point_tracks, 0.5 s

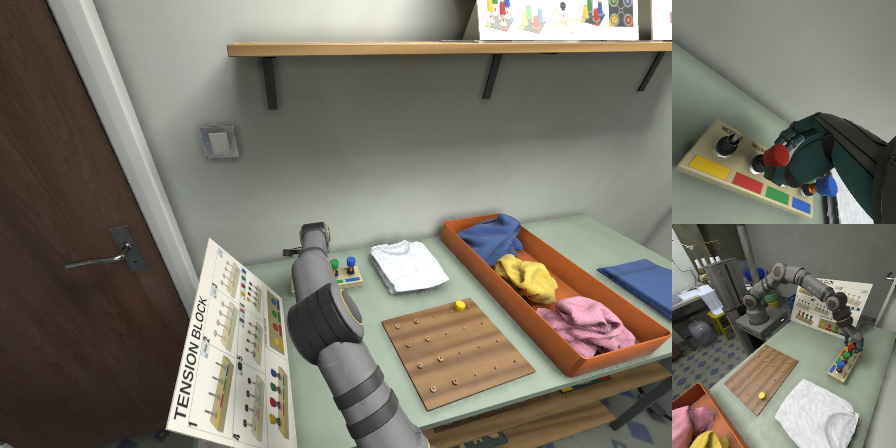R -58 129 874, 0 84 54, 5 -54 84, 28, tips 12 19 105, 21 59 106, 5 60 106. Base. Camera 1481, 0 -83 -56
0: (314.9, 232.7, 0.808)
1: (315.5, 269.6, 0.854)
2: (317.2, 259.3, 0.894)
3: (0.012, 0.019, 0.105)
4: (0.021, 0.059, 0.106)
5: (0.005, 0.060, 0.106)
base: (0.000, 0.000, 0.000)

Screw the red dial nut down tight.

0: (314.1, 232.0, 0.805)
1: (322.4, 266.2, 0.861)
2: (309.3, 260.6, 0.883)
3: (0.012, 0.018, 0.105)
4: (0.020, 0.060, 0.106)
5: (0.006, 0.061, 0.106)
